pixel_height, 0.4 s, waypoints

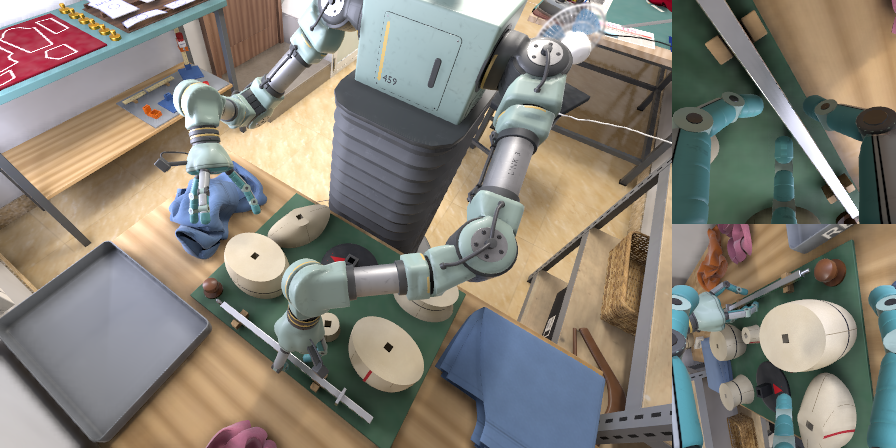R -216 588 430, 19 64 -75, 2 76 65, 142, tips 0 -82 147, 71 41 147, -71 41 147. L -45 730 178, -14 97 -21, -55 -26 -79, 40, tips 0 27 146, 25 -14 146, -25 -14 146. Base. Camera 767, 5 82 58, 100 -6 0

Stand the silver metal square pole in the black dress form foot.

R218213180500500500500 L292355033500500500487t500493500i494503500m506503500 B500500500
